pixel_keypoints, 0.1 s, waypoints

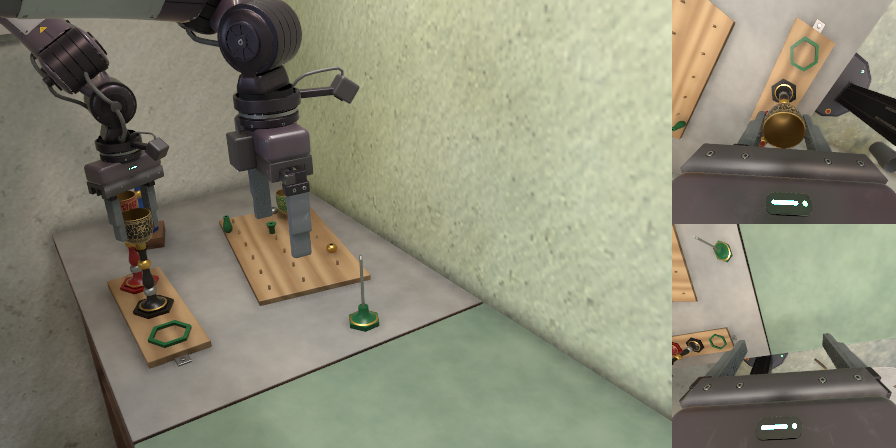R -63 1 717, 6 91 41, 43 35 -83, 110. L -328 4 1040, 6 91 42, -61 36 -71, 52. Base. Camera 1406, -6 -91 -42

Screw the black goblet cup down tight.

R432346500 L287399499277517493324487505 B500500500
